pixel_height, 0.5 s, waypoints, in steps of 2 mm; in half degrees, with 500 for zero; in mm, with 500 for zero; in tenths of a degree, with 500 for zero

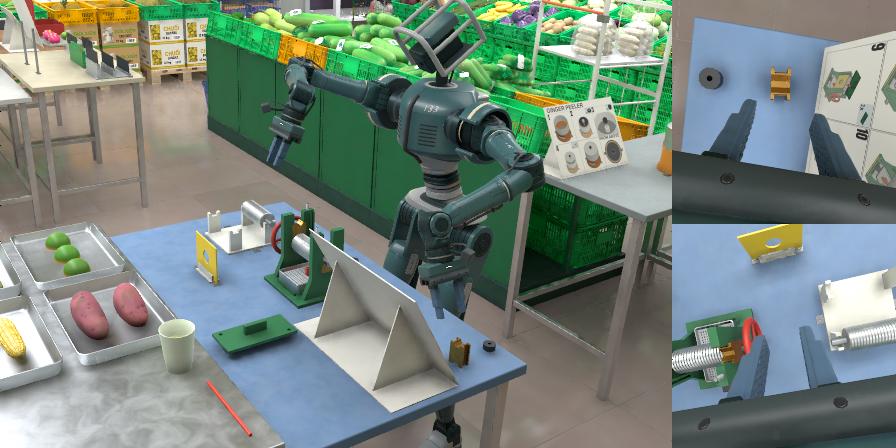R -157 695 2043, -36 90 -23, -55 0 84, 31. L 300 883 1533, 22 92 -33, -87 4 -49, 52. Base. Camera 1861, 1 40 92, 100 -3 0

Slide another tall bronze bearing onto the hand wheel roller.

R273159583 L460322479494481501500 B500500500
